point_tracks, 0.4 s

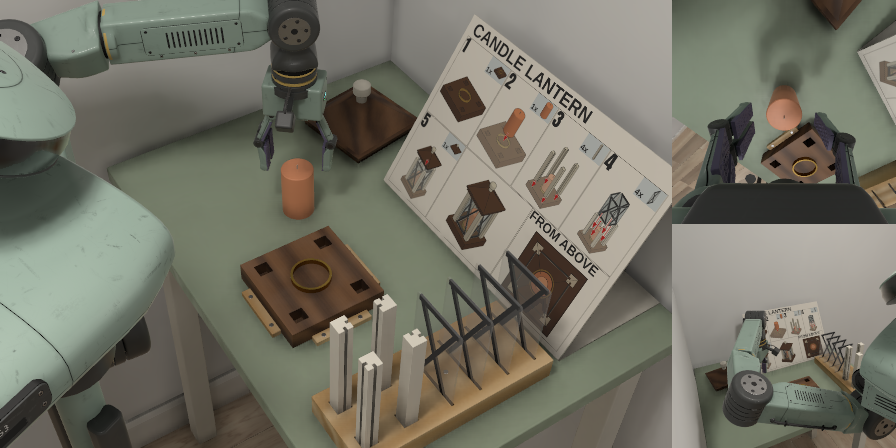R -58 -99 1417, -1 70 71, 99 12 -10, 78. Base. Camera 1855, 0 -70 -72
0: (293.9, 92.0, 1.331)
1: (263.7, 152.7, 1.422)
2: (328.1, 159.9, 1.412)
base: (0.000, 0.000, 0.000)

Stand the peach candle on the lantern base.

0: (294.1, 112.6, 1.357)
1: (264.5, 170.9, 1.448)
2: (327.7, 178.0, 1.438)
